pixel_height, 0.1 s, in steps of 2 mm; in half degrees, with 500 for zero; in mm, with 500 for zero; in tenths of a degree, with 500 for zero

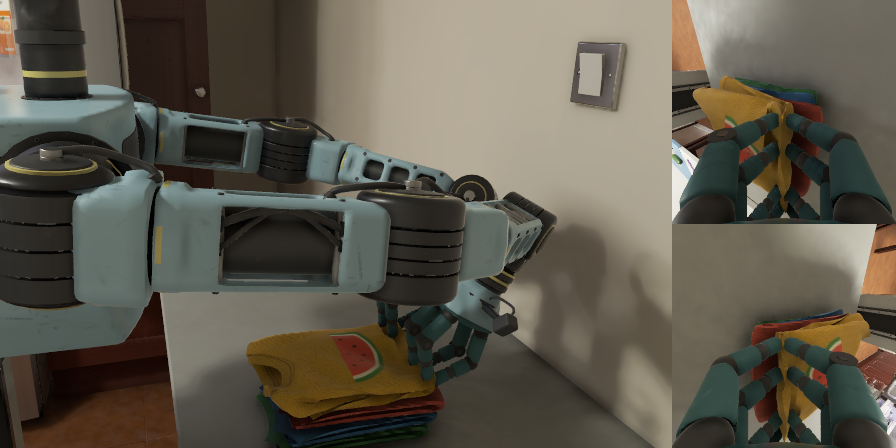R 127 417 696, -50 86 -12, -82 -52 -25, 0, tips 19 -9 128, 19 8 128, -19 10 129, -19 -8 128. L 95 416 806, -49 85 -17, 83 52 22, 3, tips 19 9 128, 19 -11 129, -19 -10 129, -19 8 128. Base. Camera 1292, 1 30 95, 100 -2 0

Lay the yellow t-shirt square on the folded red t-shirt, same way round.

R429368435500500498499t500516491i500476485m500472482r500524485 L397329435501500498497t500485493i500527483m500528482r500475484 B500500500
